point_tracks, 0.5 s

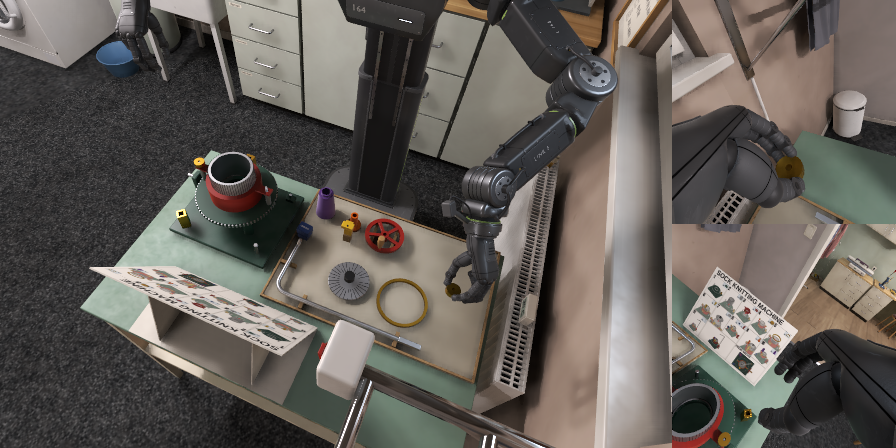R -356 -333 809, 18 57 80, -23 81 -53, 36, tips 13 15 105, 20 63 105, 5 64 106, -9 33 55, -18 33 50. L 222 123 752, -45 66 61, -45 -75 48, 19, tips 12 -22 104, 20 -53 105, 5 -55 105, -9 -36 47, -19 -35 43. Base. Camera 981, 4 -55 -83
0: (122.7, -2.7, 0.713)
1: (165.1, 50.0, 0.824)
2: (152.1, 66.5, 0.794)
3: (0.013, 0.015, 0.105)
4: (0.020, 0.063, 0.105)
5: (0.005, 0.064, 0.106)
6: (-0.009, 0.033, 0.055)
7: (-0.018, 0.033, 0.050)
10: (497.6, 248.9, 0.679)
11: (447.2, 279.7, 0.762)
12: (459.6, 297.2, 0.743)
13: (0.012, -0.022, 0.104)
14: (0.020, -0.053, 0.105)
15: (0.005, -0.055, 0.105)
16: (-0.009, -0.036, 0.047)
17: (-0.019, -0.035, 0.043)
base: (0.000, 0.000, 0.000)

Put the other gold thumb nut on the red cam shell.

0: (122.5, -2.8, 0.713)
1: (165.0, 49.9, 0.824)
2: (152.0, 66.4, 0.794)
3: (0.013, 0.014, 0.105)
5: (0.005, 0.064, 0.105)
6: (-0.009, 0.034, 0.055)
7: (-0.017, 0.033, 0.050)
10: (429.5, 216.9, 0.726)
11: (389.1, 243.5, 0.815)
12: (391.4, 253.9, 0.802)
13: (0.014, -0.039, 0.099)
14: (0.019, -0.045, 0.103)
15: (0.005, -0.046, 0.101)
17: (-0.018, -0.035, 0.043)
